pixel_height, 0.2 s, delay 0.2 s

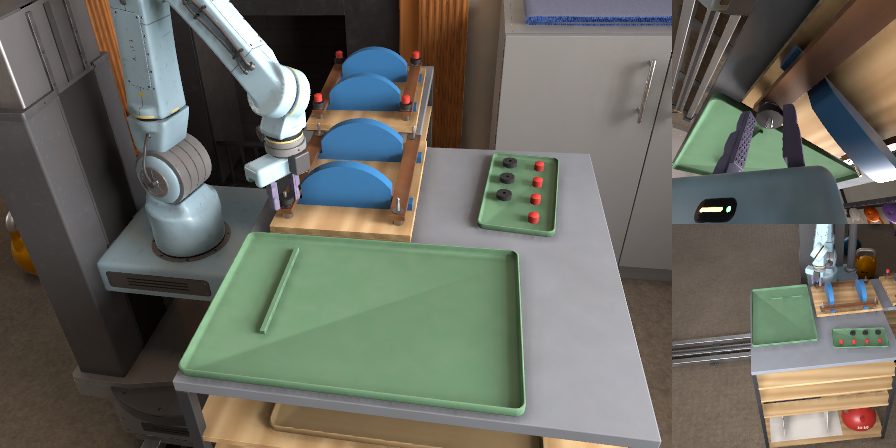R -117 594 939, 1 100 0, 73 0 68, 34. Base. Camera 654, -4 58 82, 100 6 0

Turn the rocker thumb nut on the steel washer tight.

R285191061500410500500 B500500500
